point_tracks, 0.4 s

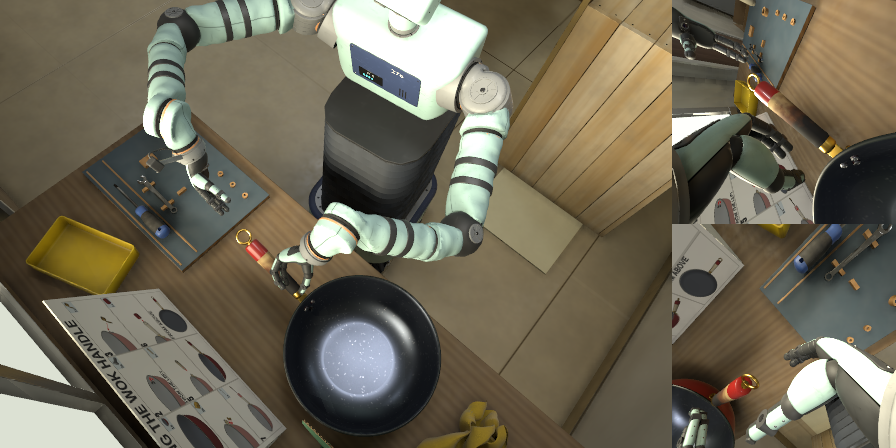R -231 -40 983, 68 73 8, -31 19 93, 81, tips 13 -11 103, 18 89 104, 3 90 105. L -85 123 954, -8 85 51, 88 30 -37, 26, tips 12 -20 105, 18 -59 105, 3 -59 105. Base. Camera 1070, 6 -44 -90
0: (181.9, 160.6, 0.974)
1: (225.4, 197.8, 0.936)
2: (220.7, 209.2, 1.030)
3: (0.013, -0.011, 0.103)
4: (0.018, 0.089, 0.104)
5: (0.003, 0.090, 0.105)
10: (294.4, 234.0, 0.892)
11: (302.3, 288.7, 0.945)
12: (282.8, 280.7, 0.962)
13: (0.012, -0.020, 0.105)
14: (0.018, -0.059, 0.105)
15: (0.003, -0.059, 0.105)
base: (0.000, 0.000, 0.000)

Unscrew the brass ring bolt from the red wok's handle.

0: (182.6, 162.9, 0.977)
1: (225.5, 201.1, 0.947)
2: (221.7, 210.3, 1.025)
3: (0.013, 0.002, 0.104)
4: (0.018, 0.076, 0.105)
5: (0.003, 0.076, 0.105)
10: (294.2, 235.8, 0.895)
11: (302.2, 290.2, 0.948)
12: (282.7, 282.2, 0.965)
13: (0.013, -0.020, 0.105)
14: (0.018, -0.058, 0.105)
15: (0.004, -0.059, 0.105)
